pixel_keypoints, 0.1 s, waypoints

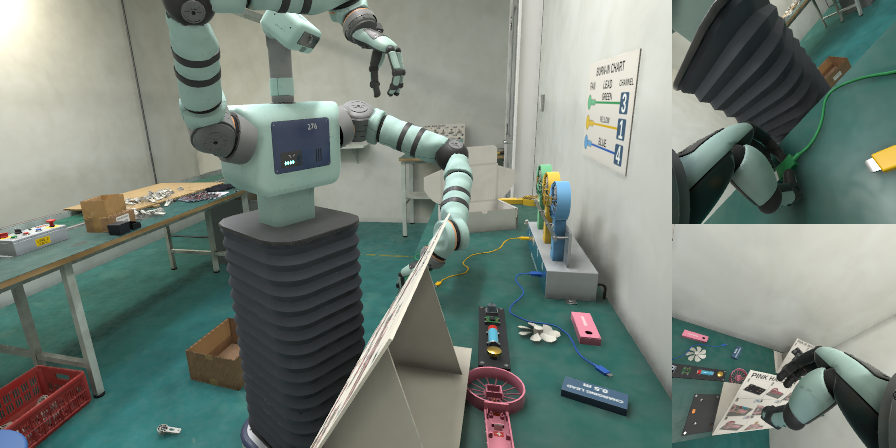R 93 -250 766, 6 96 27, 54 19 -82, 35, tips 12 15 104, 18 63 106, 4 63 105. L 201 191 1078, 7 96 27, 95 2 -31, 6, tips 14 -25 90, 15 -50 91, 5 -37 56. Base. Camera 485, -7 -96 -27

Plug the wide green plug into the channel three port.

R545194498540301496557298502t500500500i500500500m499500500 L574542504578607500571606498t500496498i501506498m500500498 B500501500
